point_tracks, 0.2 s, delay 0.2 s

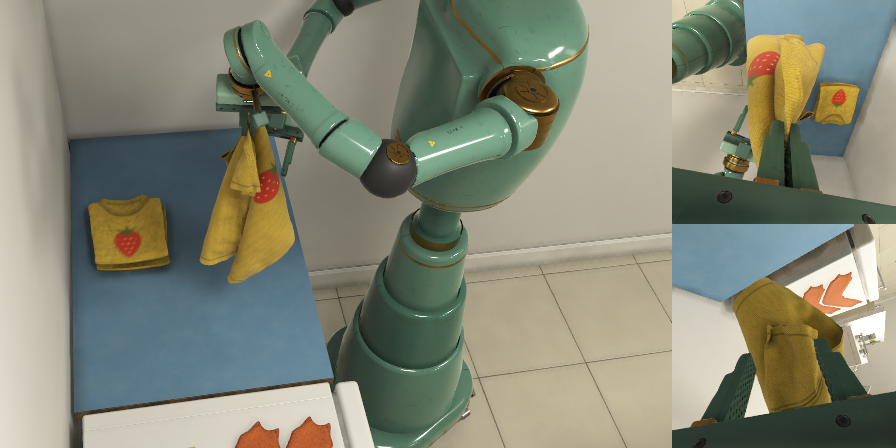R -144 -123 1832, -22 97 -13, 98 21 -7, 56. L -157 -172 1518, -10 51 85, -99 -3 -10, 3. Base. Camera 1620, 10 -67 -73
0: (280.7, 113.5, 1.847)
1: (251.2, 162.6, 1.835)
2: (285.5, 169.8, 1.830)
10: (248.5, 83.8, 1.416)
11: (241.1, 126.9, 1.517)
12: (253.8, 127.5, 1.519)
base: (0.000, 0.000, 0.000)

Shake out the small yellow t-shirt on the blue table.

0: (294.4, 104.7, 1.872)
1: (262.0, 150.3, 1.848)
2: (297.3, 158.9, 1.840)
10: (248.6, 83.6, 1.415)
11: (241.9, 126.8, 1.517)
12: (253.1, 127.3, 1.519)
